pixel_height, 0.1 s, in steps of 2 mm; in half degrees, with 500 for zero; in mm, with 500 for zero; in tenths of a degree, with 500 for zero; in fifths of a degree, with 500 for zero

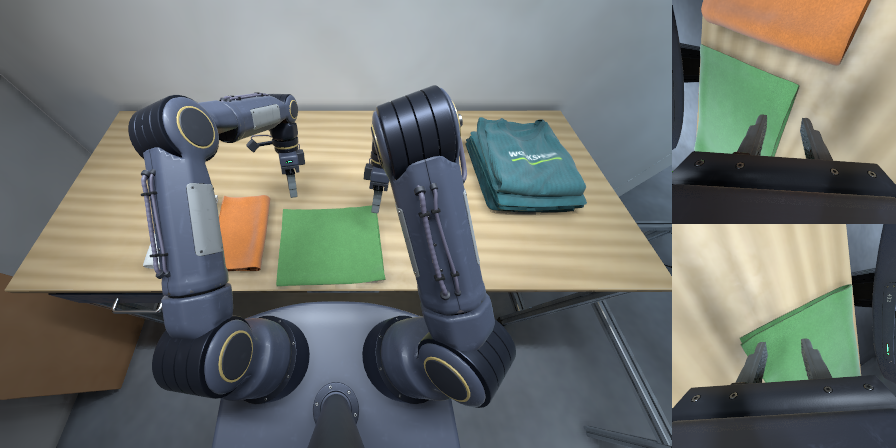R 117 609 412, -4 91 -41, -24 -41 -88, 43. L -130 613 468, 4 90 -44, -24 43 87, 43. Base. Head 0 60. Camera 1496, 0 87 49, 100 0 0

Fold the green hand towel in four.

R377207448509513495500 L296186446508487505500 B500500500
